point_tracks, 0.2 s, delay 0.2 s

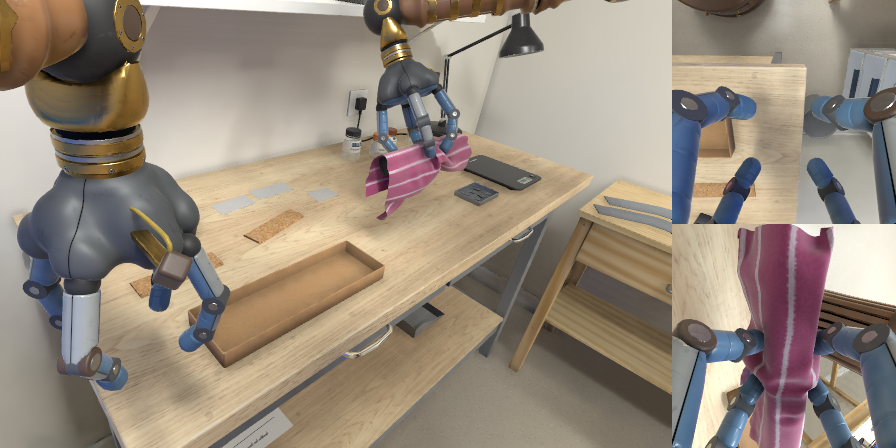R 179 -148 816, 30 95 8, -8 11 -99, 54, tips 0 -37 178, 38 5 178, 4 37 178, -35 -5 178. L -198 107 402, -11 86 51, -2 51 -86, 79, tips 0 49 179, 49 0 179, 0 -49 179, -50 0 179. Base. Camera 1367, 10 -85 -51
0: (406.4, 92.2, 0.806)
1: (420.9, 151.1, 0.853)
2: (426.0, 148.6, 0.780)
3: (0.000, -0.037, 0.178)
4: (0.038, 0.005, 0.178)
5: (0.004, 0.037, 0.178)
6: (-0.035, -0.005, 0.178)
10: (116.7, 228.2, 0.341)
11: (112.7, 370.9, 0.359)
12: (156.9, 297.0, 0.445)
13: (0.000, 0.049, 0.179)
14: (0.049, 0.000, 0.179)
15: (0.000, -0.049, 0.179)
16: (-0.050, 0.000, 0.179)
base: (0.000, 0.000, 0.000)

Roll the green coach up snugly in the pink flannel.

0: (406.0, 92.8, 0.808)
1: (420.5, 151.4, 0.848)
2: (424.5, 149.7, 0.789)
3: (0.000, -0.030, 0.176)
4: (0.028, 0.000, 0.174)
5: (0.000, 0.027, 0.174)
6: (-0.026, 0.000, 0.174)
10: (116.5, 228.2, 0.342)
11: (112.7, 370.7, 0.360)
12: (156.9, 296.8, 0.445)
